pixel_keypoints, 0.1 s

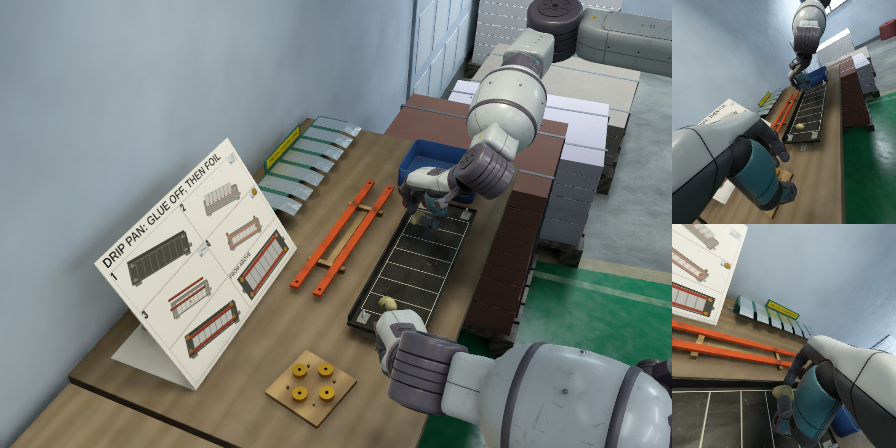R 184 -13 1387, -6 68 73, -55 -63 54, 9, tips 25 38 133, 26 79 136, 9 56 78. L 99 228 978, -3 65 76, 20 75 -63, 34, tips 21 -31 153, 30 -85 155, 6 -85 154. Base. Camera 962, 0 -77 -64

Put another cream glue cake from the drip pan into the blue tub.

R594409531588473529582466525t501507497i501493497m500500499 L571656500567743498558692501t500500500i500500500m500500500 B500500500
